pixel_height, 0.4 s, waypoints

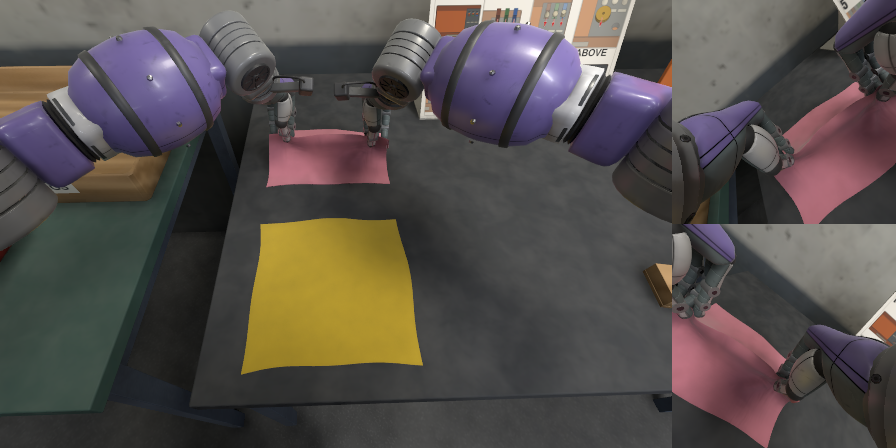R 66 387 492, 0 100 1, -7 -1 100, 0, tips 15 33 124, 20 46 124, 4 45 124, -13 47 122. L -93 379 494, 0 100 2, -11 2 -99, 0, tips 15 -35 124, 22 -48 125, 4 -47 123, -12 -47 122. Base. Head 0 54. Camera 445, 0 81 59, 100 0 0

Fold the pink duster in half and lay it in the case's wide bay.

R370132064500500500500t502517494i500492497m500496498r500500500 L286128071500500500500t501486495i498511496m500500499r500500500 B500500500 E500500
